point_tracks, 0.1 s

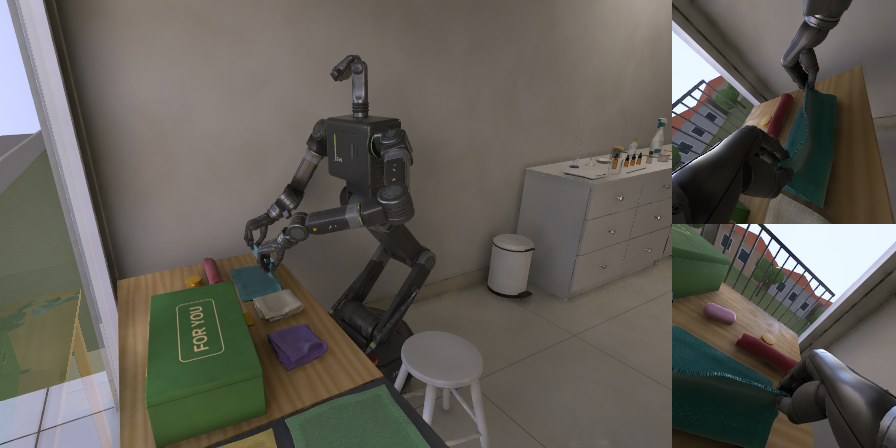R -317 87 1544, -21 94 27, -93 -11 -35, 0, tips 15 39 124, 20 52 126, 3 49 125, -13 47 122, -27 49 109. L -219 151 1372, -11 91 41, 89 27 -36, 0, tips 17 -44 123, 22 -58 126, 4 -53 124, -13 -51 122, -27 -53 110. Base. Camera 1419, -1 -94 -35
0: (257.7, 216.1, 1.511)
1: (255.3, 245.7, 1.547)
2: (250.1, 245.3, 1.540)
3: (0.015, 0.039, 0.124)
4: (0.020, 0.052, 0.126)
5: (0.003, 0.049, 0.125)
6: (-0.013, 0.047, 0.122)
7: (-0.027, 0.049, 0.109)
10: (272.5, 235.8, 1.322)
11: (273.3, 268.1, 1.368)
12: (268.4, 266.2, 1.375)
13: (0.017, -0.044, 0.123)
14: (0.022, -0.058, 0.126)
15: (0.004, -0.053, 0.124)
16: (-0.013, -0.051, 0.122)
17: (-0.027, -0.053, 0.110)
base: (0.000, 0.000, 0.000)

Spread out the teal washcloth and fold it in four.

0: (252.8, 219.0, 1.509)
1: (251.0, 248.7, 1.545)
2: (245.7, 248.3, 1.537)
3: (0.019, 0.070, 0.109)
4: (0.019, 0.032, 0.117)
5: (0.005, 0.039, 0.120)
10: (267.6, 239.3, 1.321)
11: (268.6, 271.6, 1.365)
12: (263.7, 269.8, 1.372)
13: (0.019, -0.068, 0.110)
14: (0.020, -0.040, 0.118)
15: (0.005, -0.048, 0.121)
16: (-0.013, -0.052, 0.122)
